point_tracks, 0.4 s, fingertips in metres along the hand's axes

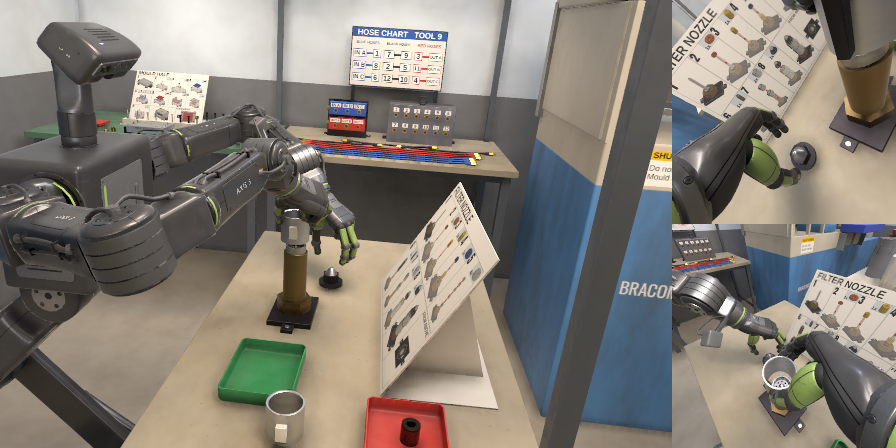R -77 -13 1052, -28 57 77, 91 -9 40, 49, tips 14 14 124, 24 78 125, 6 78 125, -10 43 56, -22 42 51. L -11 68 1222, -6 94 34, -81 -24 53, 59, tips 15 -10 124, 24 -84 125, 6 -84 125, -10 -40 66, -21 -39 60. Base. Camera 572, 6 -94 -35
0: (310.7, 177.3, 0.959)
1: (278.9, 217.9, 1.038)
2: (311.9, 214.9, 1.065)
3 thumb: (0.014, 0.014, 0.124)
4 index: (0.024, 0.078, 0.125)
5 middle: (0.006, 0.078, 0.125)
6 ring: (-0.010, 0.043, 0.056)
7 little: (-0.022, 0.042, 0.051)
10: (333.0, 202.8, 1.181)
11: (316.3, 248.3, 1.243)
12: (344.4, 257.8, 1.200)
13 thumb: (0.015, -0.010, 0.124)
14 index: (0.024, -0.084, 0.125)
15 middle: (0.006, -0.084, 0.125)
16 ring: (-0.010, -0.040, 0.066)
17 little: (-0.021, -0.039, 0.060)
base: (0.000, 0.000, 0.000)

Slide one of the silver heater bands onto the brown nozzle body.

0: (311.9, 186.9, 0.964)
1: (283.8, 226.2, 1.046)
2: (309.6, 223.7, 1.068)
3 thumb: (0.019, 0.056, 0.111)
4 index: (0.022, 0.056, 0.120)
5 middle: (0.006, 0.056, 0.118)
7 little: (-0.021, 0.041, 0.051)
10: (333.1, 202.9, 1.181)
11: (316.5, 248.3, 1.243)
12: (344.5, 257.8, 1.201)
